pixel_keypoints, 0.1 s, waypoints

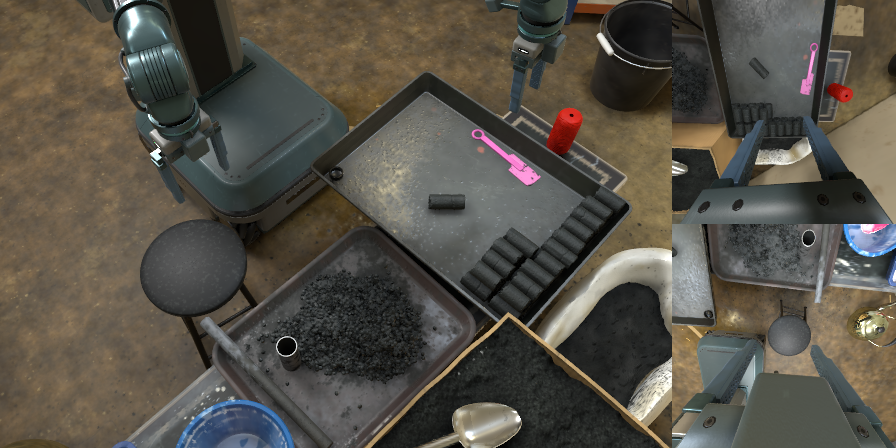R -219 -73 980, 4 50 86, -73 60 -32, 80. L 327 -226 1044, 12 53 84, 63 -69 34, 56. Camera 1590, -4 -50 -86

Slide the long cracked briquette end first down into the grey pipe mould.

R346362500389405500340459500 L684223500688283499668327498
